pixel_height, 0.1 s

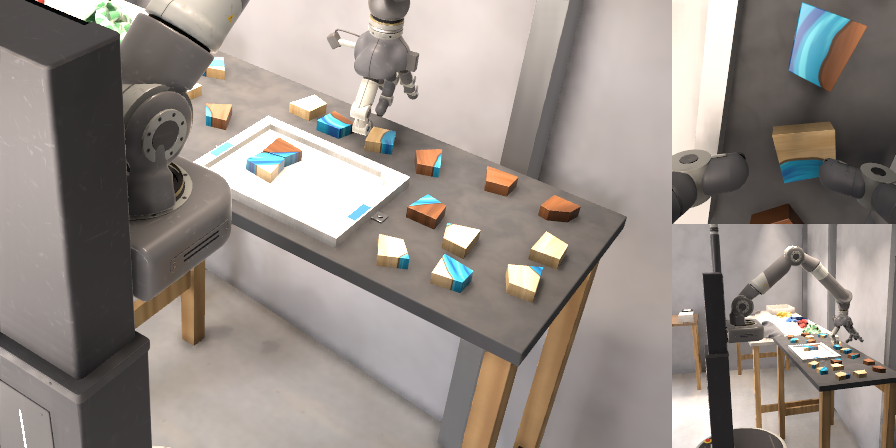R 144 866 1505, -1 100 -1, 41 1 91, 47, tips 0 -36 158, 30 124 158, 0 34 160, -30 123 158. Base. Camera 926, 5 59 81, 100 -9 0

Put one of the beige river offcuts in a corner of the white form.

R382120055500479499501t500500500i500501499m500500500r500501499
